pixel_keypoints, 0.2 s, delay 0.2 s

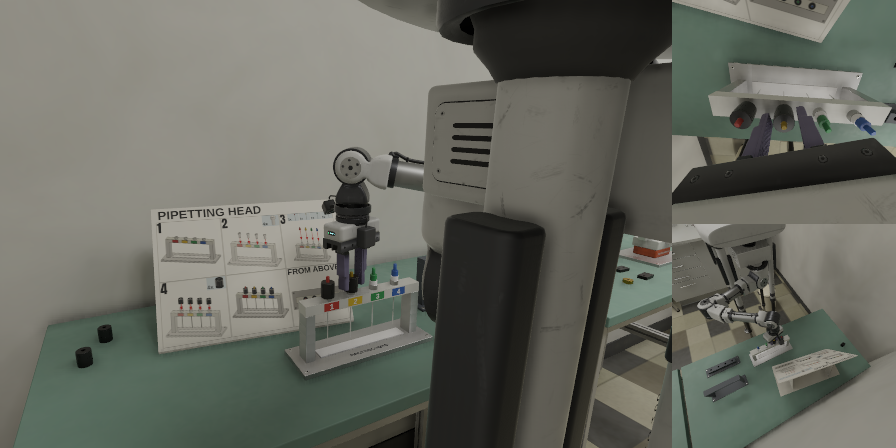R 31 111 795, 0 97 24, 70 -17 70, 35. Base. Camera 449, 1 -97 -24

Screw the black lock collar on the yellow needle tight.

R515494500508587509521579491
